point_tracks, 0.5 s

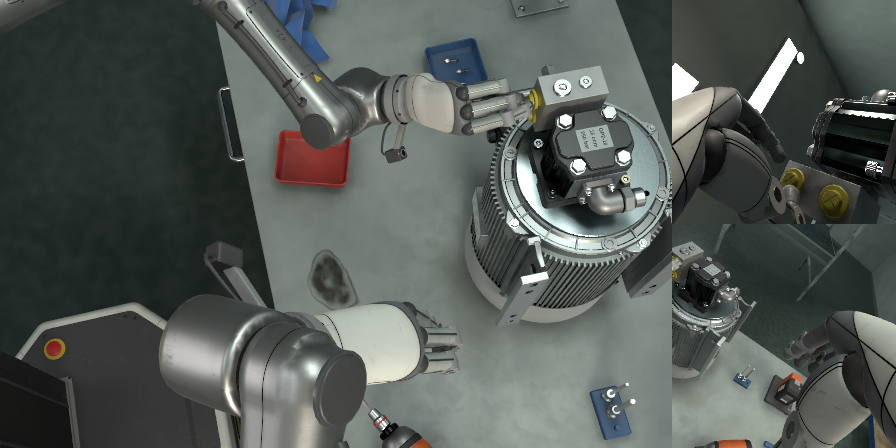R 34 119 822, 4 33 94, 98 -22 4, 104, tips 9 -10 133, 25 112 135, 7 113 135, -11 113 131. L 239 -155 1119, 98 -19 3, -10 -34 93, 13, tips 16 -30 122, 18 -72 123, 7 -47 80, -11 -44 71. Camera 1492, -4 -33 -94
0: (372.5, 323.0, 0.709)
1: (306.8, 366.6, 0.820)
2: (436.9, 336.6, 0.825)
3: (0.009, -0.010, 0.133)
4: (0.025, 0.112, 0.135)
5: (0.007, 0.113, 0.135)
6: (-0.011, 0.113, 0.131)
10: (431.7, 118.2, 1.116)
11: (521.0, 97.5, 1.135)
12: (528.8, 103.2, 1.104)
13: (0.016, -0.030, 0.122)
14: (0.018, -0.072, 0.123)
15: (0.007, -0.047, 0.080)
16: (-0.011, -0.044, 0.071)

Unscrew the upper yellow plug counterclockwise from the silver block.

0: (372.4, 322.8, 0.709)
1: (306.8, 366.5, 0.820)
2: (436.9, 336.5, 0.825)
10: (435.8, 117.9, 1.116)
11: (524.4, 97.0, 1.138)
12: (533.3, 103.3, 1.103)
13: (0.016, -0.027, 0.122)
14: (0.018, -0.074, 0.123)
16: (-0.011, -0.044, 0.072)
